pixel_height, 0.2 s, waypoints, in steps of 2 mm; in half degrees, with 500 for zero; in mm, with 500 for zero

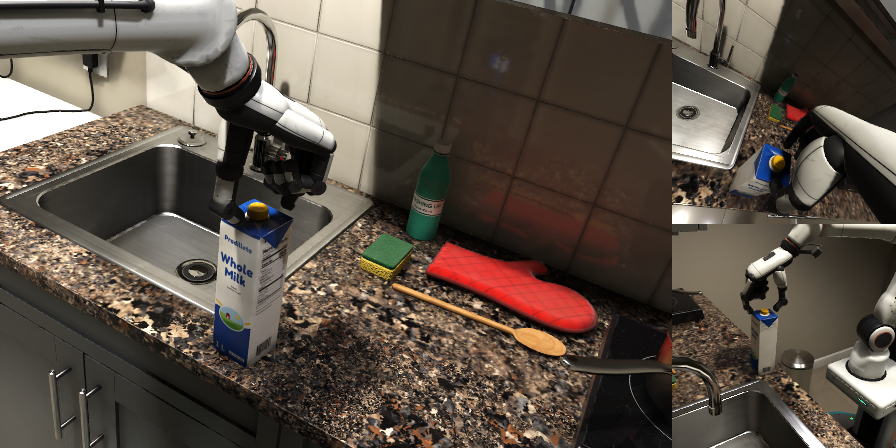R -32 413 707, 0 100 1, 71 0 70, 40, tips 21 25 168, 21 111 173, 9 62 105, -14 57 93, -30 57 83. Camera 1560, 8 51 86, 99 -15 0

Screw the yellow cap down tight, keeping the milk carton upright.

R262197581500493500518t502487508i500512505m499500500r500500500l500499501
